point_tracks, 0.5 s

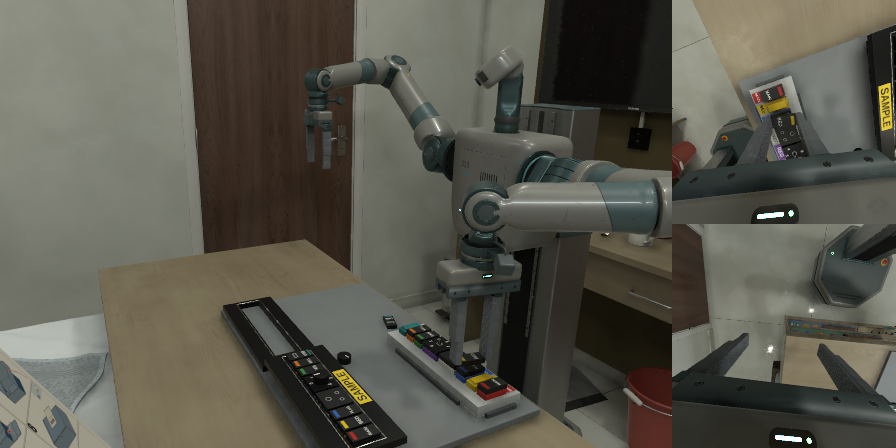R -58 -206 1720, 0 96 28, 40 26 -88, 128. L 229 220 885, -1 96 29, -96 7 -27, 44. Base. Camera 545, 1 -96 -28
0: (317.2, 123.9, 1.687)
1: (309.4, 157.4, 1.785)
2: (326.1, 164.3, 1.655)
10: (476.4, 287.4, 0.849)
11: (452.6, 354.9, 0.876)
12: (486.5, 349.9, 0.893)
base: (0.000, 0.000, 0.000)

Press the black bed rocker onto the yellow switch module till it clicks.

0: (317.2, 123.9, 1.687)
1: (309.4, 157.4, 1.786)
2: (326.1, 164.3, 1.656)
10: (488.5, 302.2, 0.835)
11: (469.7, 371.6, 0.859)
12: (493.7, 364.3, 0.880)
